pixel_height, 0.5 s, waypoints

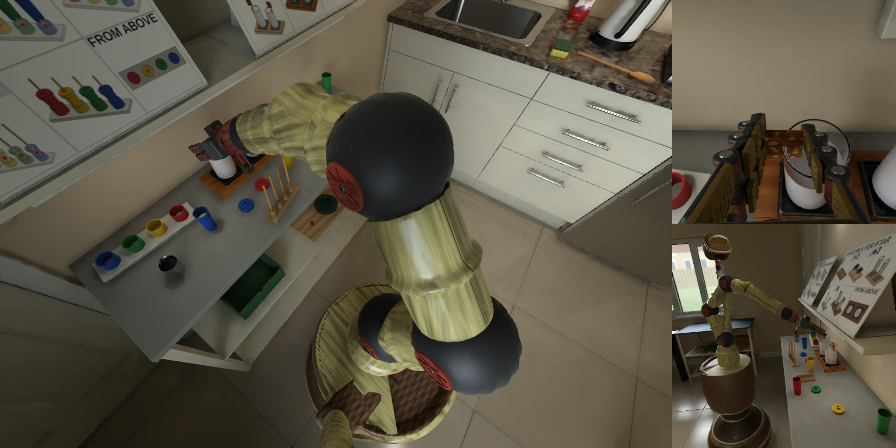R -375 528 579, -70 55 45, 54 0 84, 34. Base. Camera 687, 0 85 52, 100 0 0

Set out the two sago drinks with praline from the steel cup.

R204148152500500500497 B500500500
